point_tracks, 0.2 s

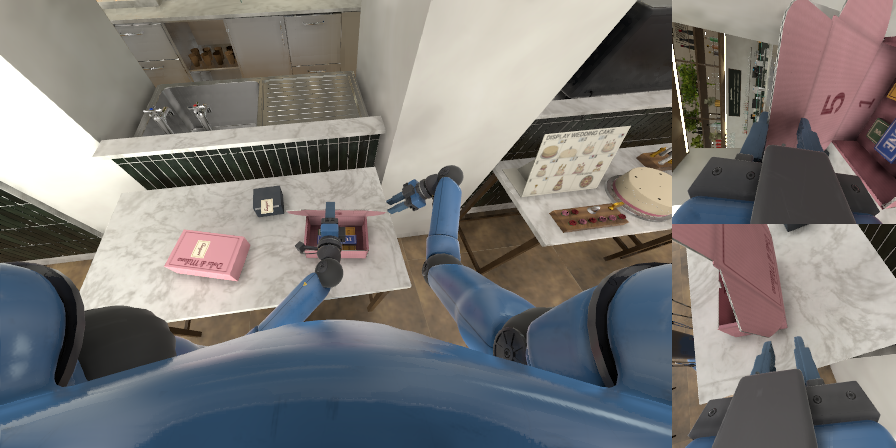R 211 -67 854, -67 36 65, 1 -87 49, 30. L -18 -42 730, 0 -76 65, 0 65 76, 42. Base. Head 0 60. Camera 866, 0 -50 -87
0: (419.2, 191.1, 0.776)
1: (391.2, 210.8, 0.842)
2: (389.7, 200.0, 0.866)
10: (328.8, 239.9, 0.652)
11: (329.8, 216.5, 0.753)
12: (329.4, 203.3, 0.706)
base: (0.000, 0.000, 0.000)
head: (0.001, 1.052)

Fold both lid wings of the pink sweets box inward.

0: (419.0, 190.9, 0.778)
1: (391.1, 210.6, 0.844)
2: (389.6, 199.8, 0.868)
10: (329.0, 238.7, 0.673)
11: (329.9, 215.4, 0.772)
12: (329.6, 203.2, 0.726)
head: (-0.002, 1.051)
